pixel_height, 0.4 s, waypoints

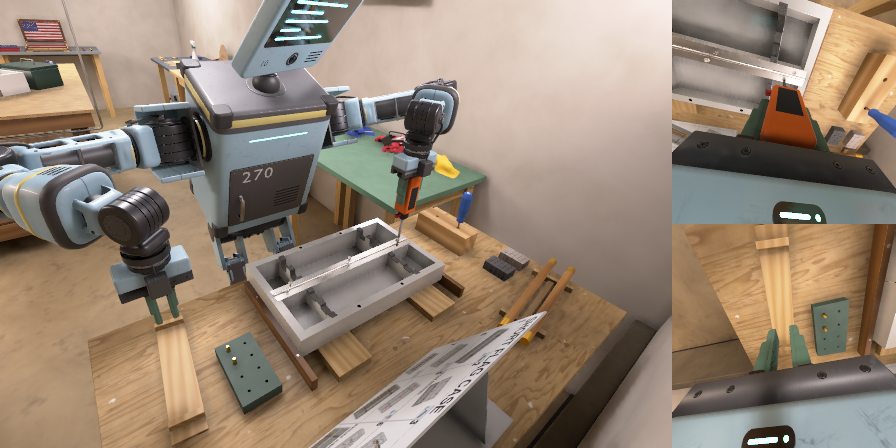R -281 485 424, 1 100 0, 81 0 59, 17. L 214 404 777, 0 100 0, 80 0 60, 42. Base. Camera 643, 3 54 84, 100 -6 0

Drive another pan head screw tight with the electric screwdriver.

R165312159 L406199230500500501490 B500500500
